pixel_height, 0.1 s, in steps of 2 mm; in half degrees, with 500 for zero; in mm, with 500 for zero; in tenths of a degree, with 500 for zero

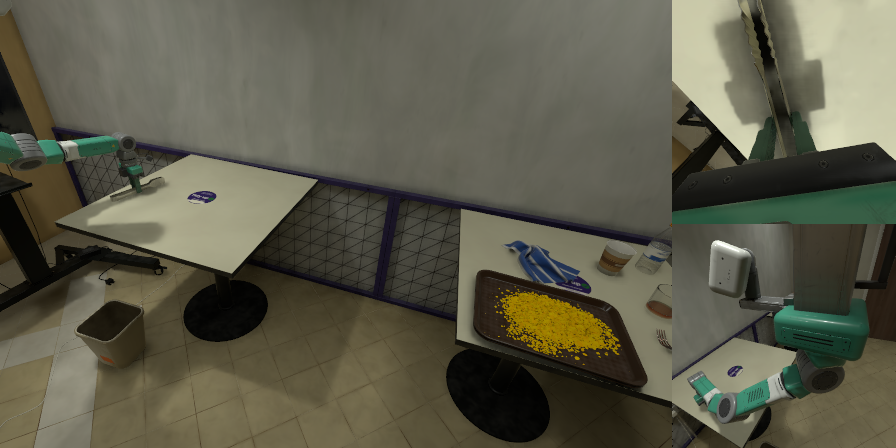R -875 754 1391, 0 100 0, 82 0 -57, 23. Base. Camera 1521, 3 54 84, 100 -6 0

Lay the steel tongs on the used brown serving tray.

R136188383500500500477
